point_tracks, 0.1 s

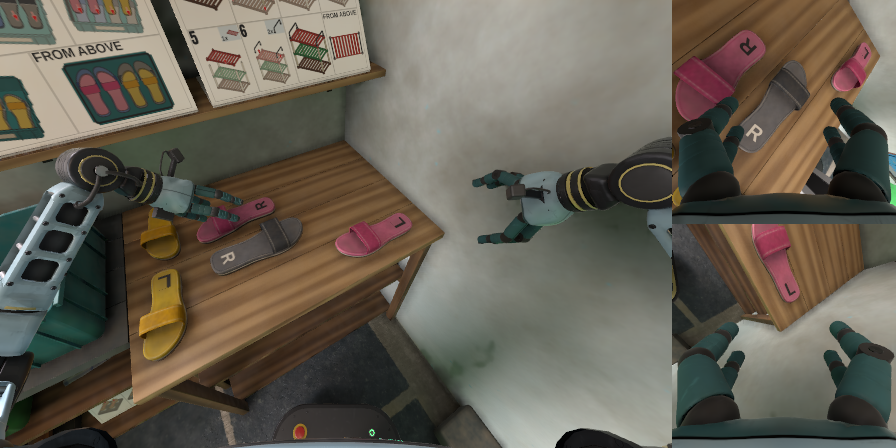R 297 -25 493, -31 15 94, -1 -99 15, 94, tips 18 -55 131, 19 56 131, -19 55 131, -19 -55 131. L -267 -32 575, 48 23 85, 87 0 -49, 96, tips 19 57 132, 19 -56 132, -19 -56 132, -19 56 132. Base. Head 0 50. Camera 596, 0 -64 -77
0: (558.2, 194.4, 0.380)
1: (491.1, 239.5, 0.484)
2: (485.2, 181.6, 0.502)
3: (0.018, -0.055, 0.131)
4: (0.019, 0.056, 0.131)
5: (-0.019, 0.055, 0.131)
6: (-0.019, -0.055, 0.131)
10: (160.5, 191.1, 0.473)
11: (234.1, 208.1, 0.546)
12: (201.2, 209.6, 0.603)
13: (0.019, 0.057, 0.132)
14: (0.019, -0.056, 0.132)
15: (-0.019, -0.056, 0.132)
16: (-0.019, 0.056, 0.132)
base: (0.000, 0.000, 0.000)
head: (0.001, 0.874)

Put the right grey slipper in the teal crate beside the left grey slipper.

0: (558.3, 194.5, 0.380)
1: (491.1, 239.7, 0.484)
2: (485.3, 181.5, 0.502)
6: (-0.019, -0.056, 0.131)
10: (191.8, 181.1, 0.520)
11: (249.1, 199.2, 0.603)
12: (227.0, 209.2, 0.632)
13: (0.019, 0.044, 0.133)
14: (0.019, -0.037, 0.132)
15: (-0.019, -0.037, 0.132)
16: (-0.019, 0.037, 0.132)
head: (0.002, 0.874)
